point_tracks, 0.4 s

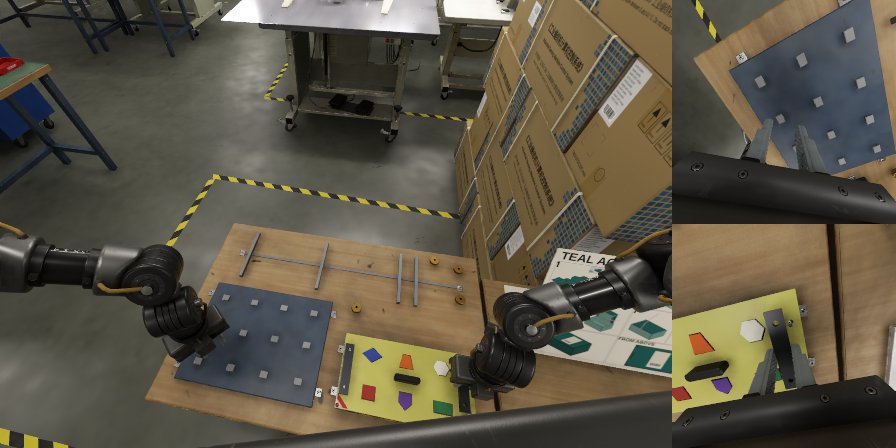R 295 365 679, 0 62 78, 98 14 -12, 22. L -284 281 679, 0 62 78, 76 -51 40, 32. Base. Head -6 52. Camera 817, 0 -62 -78
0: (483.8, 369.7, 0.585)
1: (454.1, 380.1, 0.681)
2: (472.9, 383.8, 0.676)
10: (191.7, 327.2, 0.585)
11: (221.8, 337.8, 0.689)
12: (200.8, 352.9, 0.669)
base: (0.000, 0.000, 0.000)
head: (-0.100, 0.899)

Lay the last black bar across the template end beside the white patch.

0: (488.5, 373.8, 0.582)
1: (460.1, 384.0, 0.678)
2: (474.7, 387.0, 0.674)
10: (191.7, 327.2, 0.585)
11: (221.8, 337.8, 0.689)
12: (200.9, 352.9, 0.669)
head: (-0.099, 0.900)
